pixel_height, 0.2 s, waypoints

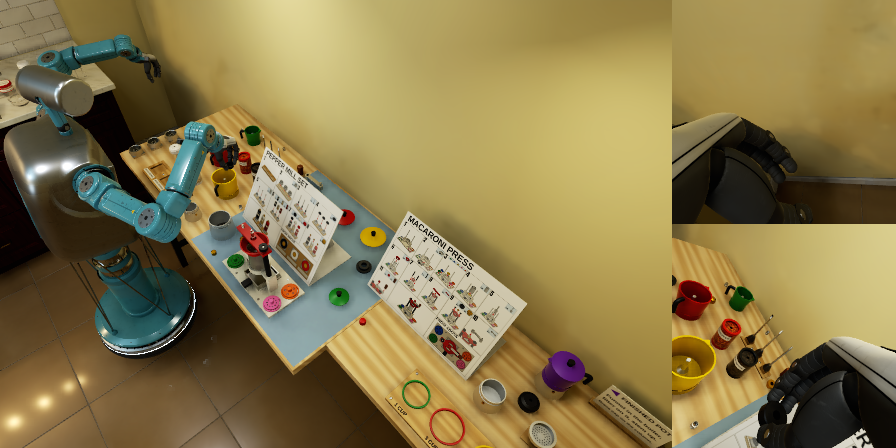R -365 927 1104, 1 100 1, 40 -1 92, 20, tips 15 26 124, 24 61 125, 7 62 126. L -839 994 1794, 0 100 1, -16 1 -99, 33, tips 15 -23 124, 24 -71 125, 6 -71 125. Base. Camera 1199, 0 75 67, 100 0 0

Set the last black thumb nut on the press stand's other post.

R229173274499491501485t500511497i499496499m500493497 L154076206500500500500t500500500i499500500 B500500500
